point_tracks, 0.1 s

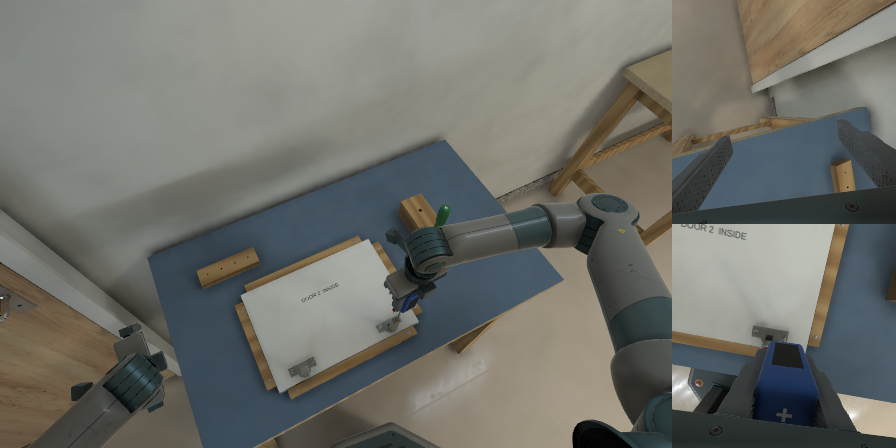R 166 181 977, -1 52 86, 88 -41 26, 42. L -409 291 886, -35 16 92, -36 -93 3, 128. Base. Camera 1086, 1 -52 -85
0: (413.8, 279.1, 0.874)
1: (394.0, 305.4, 0.969)
2: (415.7, 293.5, 0.985)
10: (140.0, 367.5, 0.775)
11: (133.1, 326.2, 0.888)
12: (157.1, 390.8, 0.884)
base: (0.000, 0.000, 0.000)

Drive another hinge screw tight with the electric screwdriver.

0: (409.4, 277.0, 0.857)
1: (391.3, 302.9, 0.953)
2: (410.0, 292.9, 0.967)
10: (140.1, 367.8, 0.775)
11: (133.2, 326.4, 0.888)
12: (157.3, 391.1, 0.884)
